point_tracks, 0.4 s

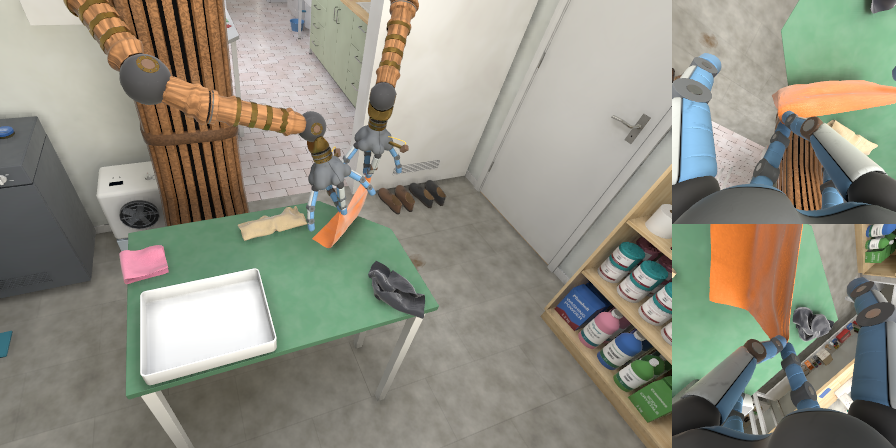R 19 -48 1204, 31 79 53, 46 37 -81, 0, tips 0 -9 181, 115 0 177, 0 5 182, -115 0 177. L 114 -188 1349, -10 70 70, 20 71 -68, 0, tips 0 9 182, 115 0 177, -6 -4 181, -123 0 175. Base. Camera 1860, 9 -70 -70
0: (329.1, 175.4, 1.141)
1: (339.7, 206.7, 1.213)
2: (342.6, 208.8, 1.196)
3: (0.000, -0.009, 0.181)
4: (0.115, 0.000, 0.177)
5: (0.000, 0.005, 0.182)
6: (-0.115, 0.000, 0.177)
10: (372.8, 141.3, 1.265)
11: (367.9, 171.8, 1.343)
12: (366.4, 168.4, 1.356)
13: (0.000, 0.009, 0.182)
14: (0.115, 0.000, 0.177)
15: (-0.006, -0.004, 0.181)
16: (-0.123, 0.000, 0.175)
base: (0.000, 0.000, 0.000)

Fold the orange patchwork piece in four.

0: (334.4, 184.3, 1.154)
1: (345.9, 214.7, 1.223)
2: (348.9, 216.8, 1.207)
3: (0.000, 0.012, 0.168)
5: (0.000, -0.023, 0.165)
6: (-0.116, 0.000, 0.177)
10: (378.4, 149.1, 1.275)
11: (373.5, 179.0, 1.353)
12: (371.9, 175.5, 1.366)
13: (0.000, -0.013, 0.169)
15: (0.000, 0.023, 0.164)
16: (-0.129, 0.000, 0.171)
